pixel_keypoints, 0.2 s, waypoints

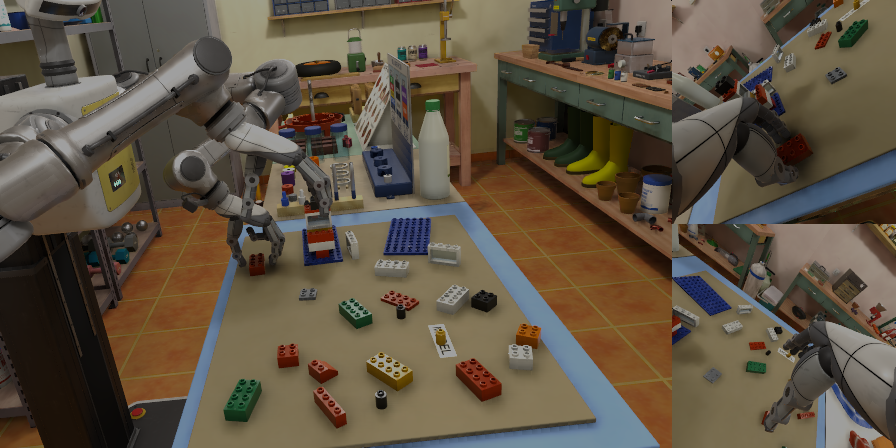R -81 -25 866, 9 92 37, 99 -10 0, 104, tips 9 -10 133, 25 112 135, 7 113 135, -11 113 131. L -167 74 1170, 9 92 38, -99 14 -8, 47, tips 13 -19 135, 25 -82 136, 6 -82 135, -11 -44 71. Base. Camera 520, -9 -92 -37

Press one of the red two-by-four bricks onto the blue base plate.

R438364500409481500487469499 L412472501410554501432548500t502489500i500511500m500510500r500500500 B500500500
